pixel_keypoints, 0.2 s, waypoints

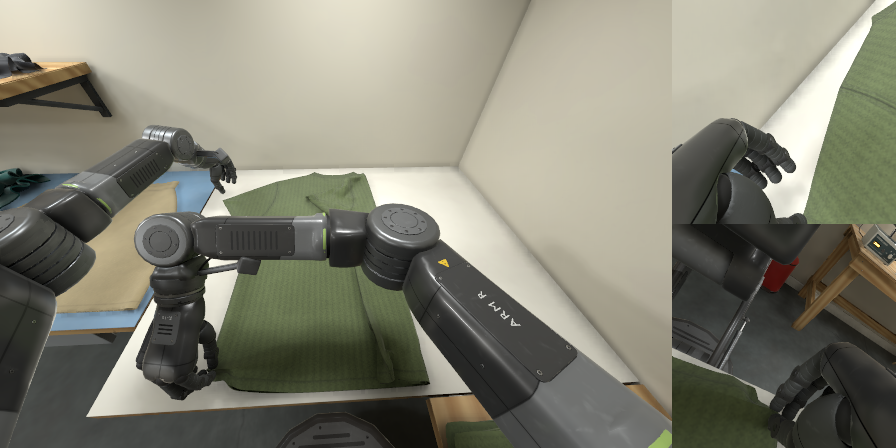R -204 232 362, 4 74 67, -9 67 -73, 0, tips 16 41 123, 20 56 125, 5 56 125, -12 51 122, -28 53 110. L -342 -124 702, -6 65 76, -17 74 -65, 37, tips 13 -20 124, 23 -73 127, 4 -71 126, -13 -72 122, -28 -74 110. Base. Head -3 35. Camera 473, 1 -71 -70

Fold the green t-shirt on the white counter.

R334669499376705495371721505t501508497i500493498m500497499r500501500l500500500 L379395518387455510397435519t500501500i499498499m500498500r500499500l500498499 B500500500 E500500
